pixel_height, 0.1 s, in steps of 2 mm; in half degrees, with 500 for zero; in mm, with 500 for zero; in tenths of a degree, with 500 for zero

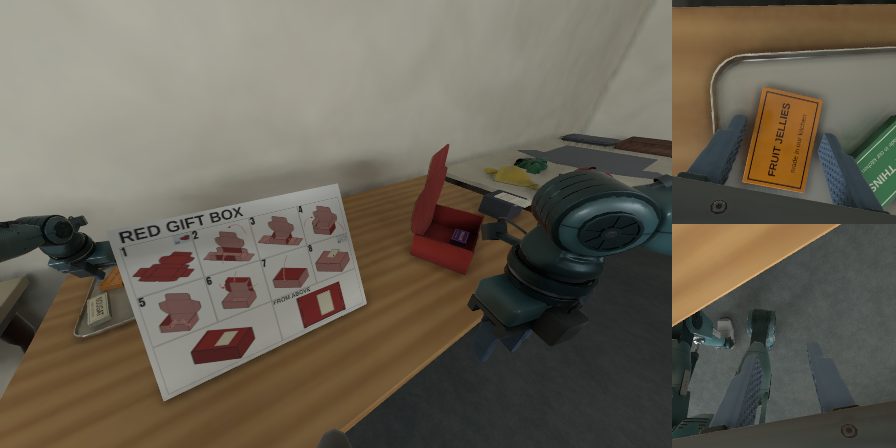R 220 305 176, 0 100 0, 96 0 27, 39. L -599 438 453, -11 91 40, 96 0 27, 63. Base. Camera 1245, 0 53 85, 100 0 0

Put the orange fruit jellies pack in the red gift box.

R495344470 L115271404500500500500 B500500500
